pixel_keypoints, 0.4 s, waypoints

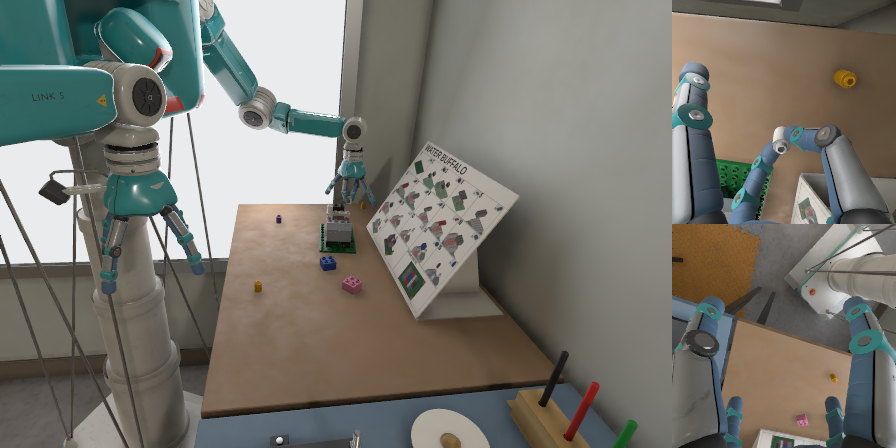R -255 45 517, -6 90 43, 27 -40 87, 126, tips 0 -73 123, 72 0 123, 0 72 123, -72 0 123. L 44 -80 1176, -5 91 42, 51 -34 79, 8, tips 0 9 122, 83 0 118, 0 -13 122, -84 0 118. Base. Camera 478, 6 -90 -42

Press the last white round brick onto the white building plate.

R301423499 L513384416512445416508447423t500473478i496500503m500538464r500500500 B500500500
